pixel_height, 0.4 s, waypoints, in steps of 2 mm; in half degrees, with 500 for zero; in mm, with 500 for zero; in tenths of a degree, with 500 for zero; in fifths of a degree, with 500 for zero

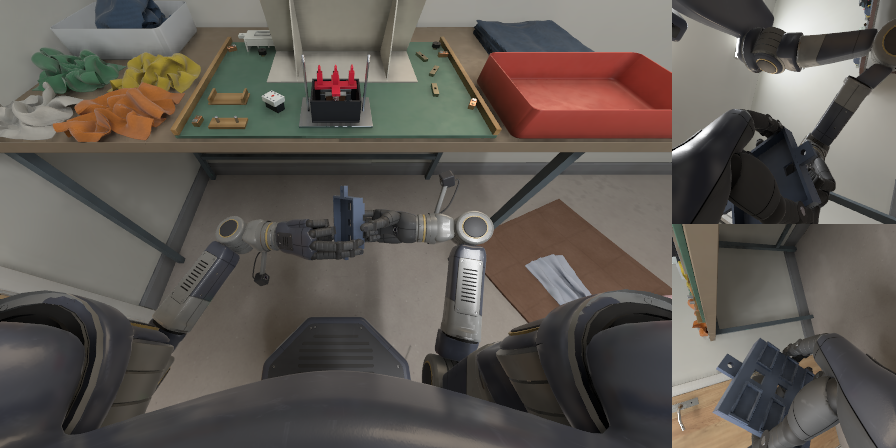R 33 399 251, -92 -28 -28, -40 68 62, 96, tips 15 -12 123, 24 106 124, 6 106 125, -10 40 66, -22 39 60. L 18 421 220, 92 26 30, -39 68 62, 91, tips 16 4 124, 24 -102 125, 6 -101 125, -10 -43 56, -22 -42 51. Base. Head 0 58. Camera 1133, 0 85 53, 100 0 0

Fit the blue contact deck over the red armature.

R350222367500500500491t500510501i500492501m500495500r500500500l500500499 L343240356500500500485t500465499i499521503m499518500r500501500l500500500 B500500500
